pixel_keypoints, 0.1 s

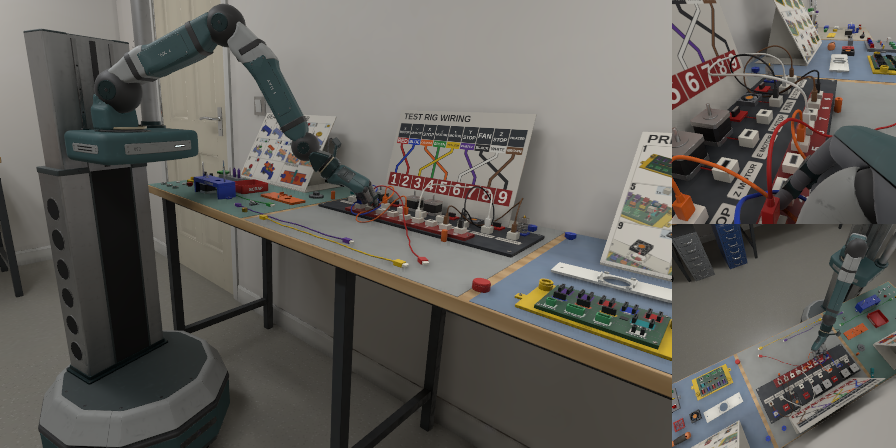R 94 -61 1159, 44 61 66, 67 27 -69, 13, tips 15 27 124, 15 66 125, 6 44 69. Base. Camera 297, 3 -96 -27

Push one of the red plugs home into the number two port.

R514415494526456497536461492t500497500i500503500m500500502 B500500500
